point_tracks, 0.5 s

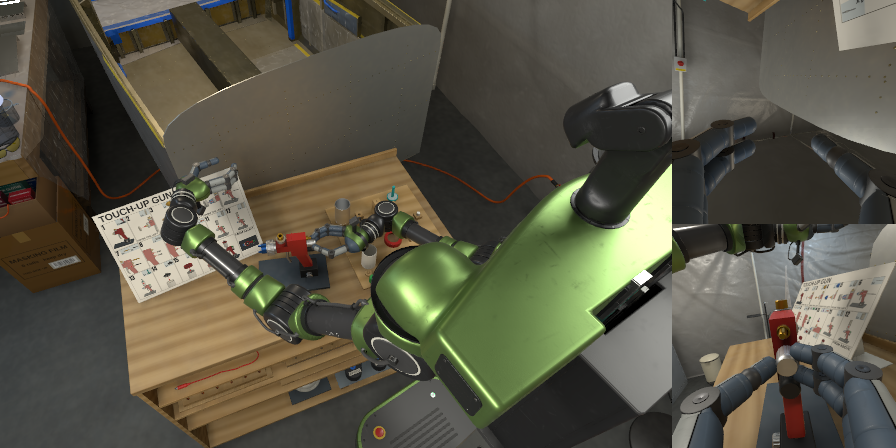R -58 55 1243, -99 11 -7, -13 -77 63, 12, tips 0 -14 144, 12 14 146, -12 15 146. L -307 -158 1160, 55 -59 59, -84 -40 37, 51, tips 0 34 145, 12 -33 146, -12 -34 146. Base. Camera 2066, -1 -61 -79
0: (355.6, 237.3, 1.251)
1: (315.6, 246.2, 1.233)
2: (314.5, 237.6, 1.252)
3: (0.000, -0.014, 0.144)
4: (0.012, 0.014, 0.146)
5: (-0.012, 0.015, 0.146)
10: (189.6, 189.3, 1.090)
11: (213.1, 160.7, 1.173)
12: (232.2, 169.8, 1.147)
13: (0.000, 0.034, 0.145)
14: (0.012, -0.033, 0.146)
15: (-0.012, -0.034, 0.146)
base: (0.000, 0.000, 0.000)

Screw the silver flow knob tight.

0: (355.7, 237.3, 1.253)
1: (315.9, 248.1, 1.245)
2: (314.5, 235.7, 1.244)
3: (0.000, -0.016, 0.144)
4: (0.012, 0.017, 0.146)
5: (-0.012, 0.018, 0.146)
10: (189.7, 189.3, 1.090)
11: (213.2, 160.7, 1.174)
12: (232.3, 169.8, 1.147)
14: (0.012, -0.034, 0.146)
15: (-0.012, -0.033, 0.146)
